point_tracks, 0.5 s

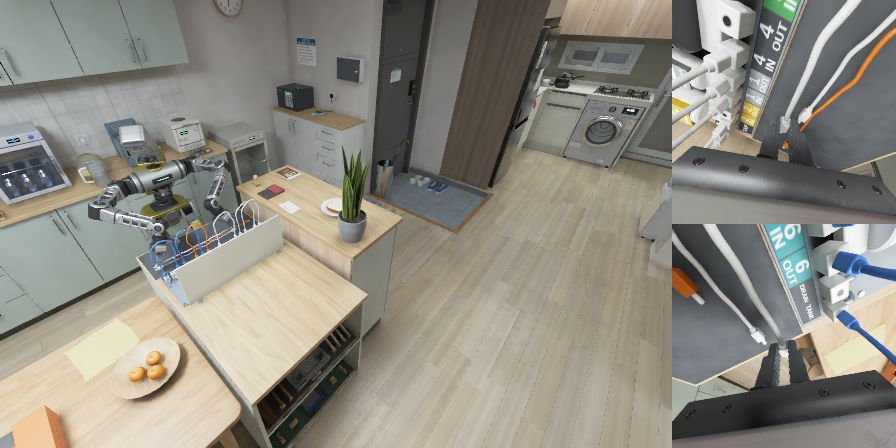R -930 207 1552, -21 94 28, 59 35 -73, 13. L -635 12 1811, 32 59 74, -84 -19 51, 13. Base. Camera 1151, 0 -80 -60
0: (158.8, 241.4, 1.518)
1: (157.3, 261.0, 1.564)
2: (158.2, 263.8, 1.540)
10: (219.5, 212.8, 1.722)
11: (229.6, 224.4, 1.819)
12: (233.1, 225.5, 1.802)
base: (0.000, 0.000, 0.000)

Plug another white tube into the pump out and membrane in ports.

0: (150.0, 238.4, 1.492)
1: (156.0, 258.7, 1.544)
2: (155.3, 260.4, 1.526)
10: (220.2, 206.4, 1.723)
11: (228.8, 222.3, 1.797)
12: (231.3, 222.2, 1.789)
